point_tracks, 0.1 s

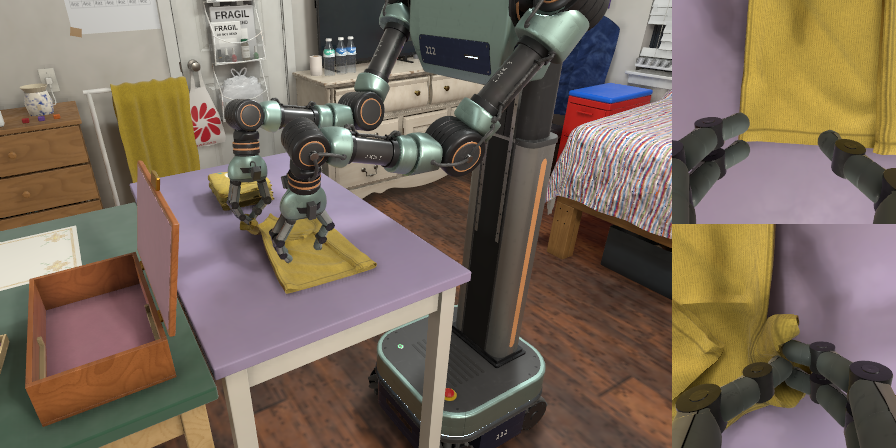R -199 -15 1113, 1 96 28, -89 14 -44, 0, tips 0 -3 141, 12 7 144, -12 8 145. L -68 48 955, -7 79 62, 89 -23 39, 51, tips 0 35 146, 12 -34 147, -12 -34 147. Base. Camera 563, -3 -89 -46
0: (246.5, 165.5, 1.080)
1: (254.0, 216.0, 1.118)
2: (245.7, 217.2, 1.109)
3: (0.000, -0.003, 0.141)
4: (0.012, 0.007, 0.144)
5: (-0.012, 0.008, 0.145)
10: (302.7, 197.8, 0.881)
11: (317.3, 242.4, 0.969)
12: (284.6, 251.4, 0.940)
13: (0.000, 0.035, 0.146)
14: (0.012, -0.034, 0.147)
15: (-0.012, -0.034, 0.147)
base: (0.000, 0.000, 0.000)

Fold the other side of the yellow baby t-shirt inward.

0: (253.6, 161.4, 1.090)
1: (259.6, 212.5, 1.121)
2: (251.4, 213.3, 1.112)
3: (0.000, 0.012, 0.132)
4: (0.012, -0.008, 0.137)
5: (-0.012, -0.009, 0.137)
10: (302.6, 197.9, 0.881)
11: (317.4, 242.5, 0.969)
12: (284.4, 251.6, 0.940)
13: (0.000, 0.034, 0.146)
